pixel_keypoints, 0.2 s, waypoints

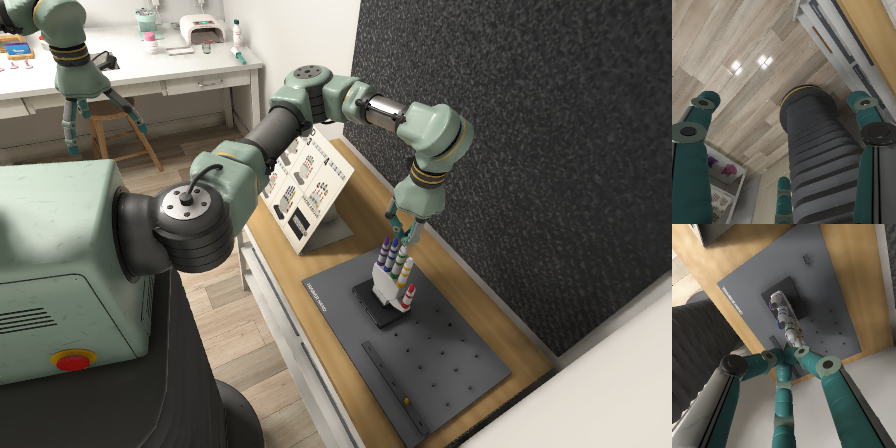R 141 24 743, -11 69 71, 88 41 -26, 0, tips 0 -8 146, 7 4 147, -7 4 146. L -517 -209 802, -11 69 71, 96 -12 26, 142, tips 0 82 147, 71 -41 147, -71 -41 147. Base. Camera 820, 11 -69 -71

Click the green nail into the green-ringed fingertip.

R584451503563514502572520502t500507497i488493493m511497494 L245278501306354501224360501 B500500501
